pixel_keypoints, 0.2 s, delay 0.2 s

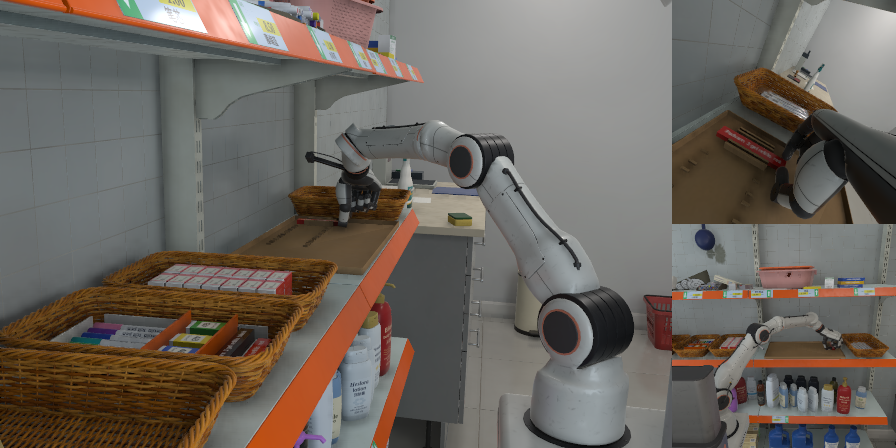R 25 2 1812, -12 93 35, 21 -32 92, 4, tips 25 48 155, 26 84 156, 9 63 93, -14 59 83, -31 58 75. Base. Camera 357, 1 -98 -19

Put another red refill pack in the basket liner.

R514438500507503498509497502t500497500i500504500m500500500r500501500l500500500 B500500500
